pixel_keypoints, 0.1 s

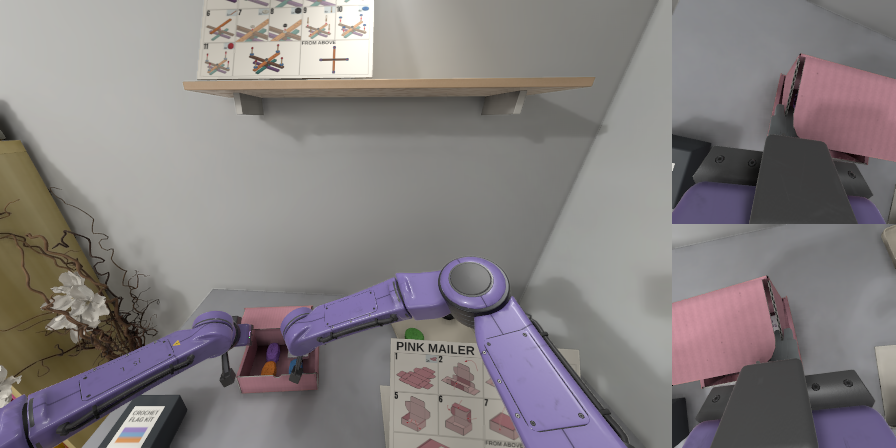R -72 327 658, 0 48 88, 100 2 -1, 2. L -269 330 651, -5 48 88, 100 -5 8, 2. Base. Camera 1539, 0 -91 -42

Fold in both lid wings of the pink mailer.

R468688485472674500476674500 L388690492409676506404676508 B500500500
